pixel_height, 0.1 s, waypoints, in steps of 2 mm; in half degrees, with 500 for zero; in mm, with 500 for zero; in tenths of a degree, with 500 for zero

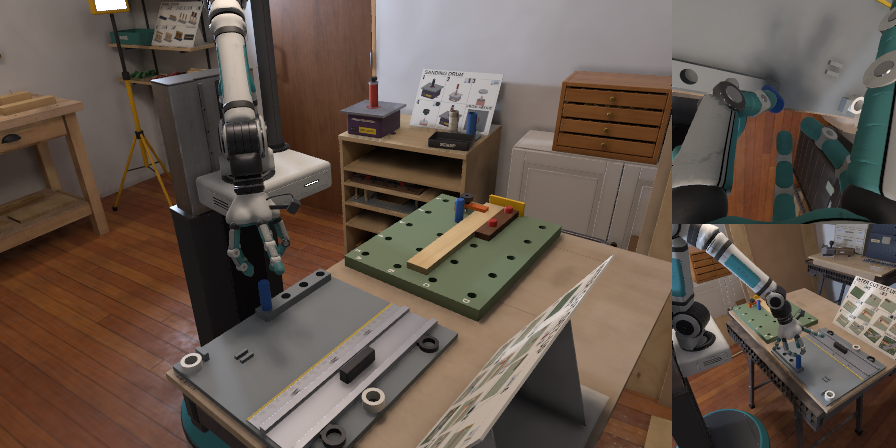R -178 529 859, 6 95 -32, -98 0 -19, 35, tips 0 -26 147, 111 -36 131, 16 21 146, -15 21 146, -108 -35 133. Base. Camera 1523, -2 46 89, 100 5 0

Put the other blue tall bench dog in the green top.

R262280479500500500501i503499497m500501500r500500499l496499496 B500500500
